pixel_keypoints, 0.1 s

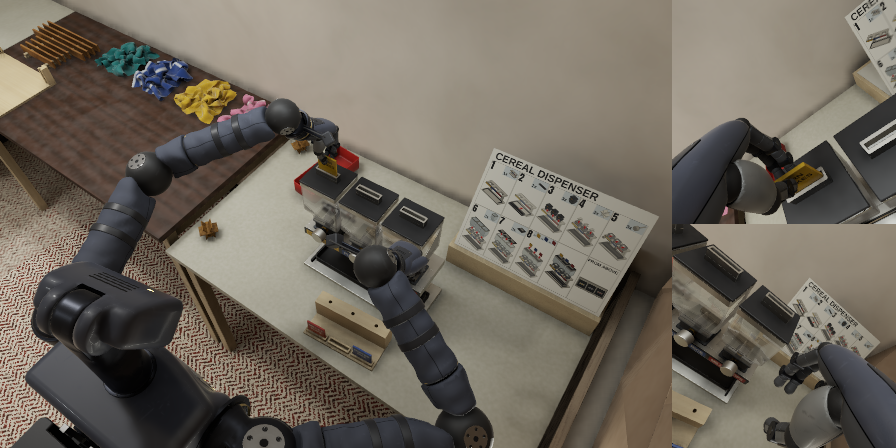R 127 110 1101, 6 60 80, 58 -68 46, 35, tips 15 22 124, 24 71 125, 6 71 126, -10 40 66, -21 39 59. L -23 -160 1277, 6 62 78, -60 65 -47, 0, tips 15 -39 124, 24 -54 125, 6 -54 125, -10 -42 56, -22 -41 51. Base. Camera 1337, -5 -62 -78

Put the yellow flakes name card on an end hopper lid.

R561529500553589501565565499t500500500m500500500r500500500l500500499 L486346503t501484494i498507497m500507497r500500500l500500500 B500500500
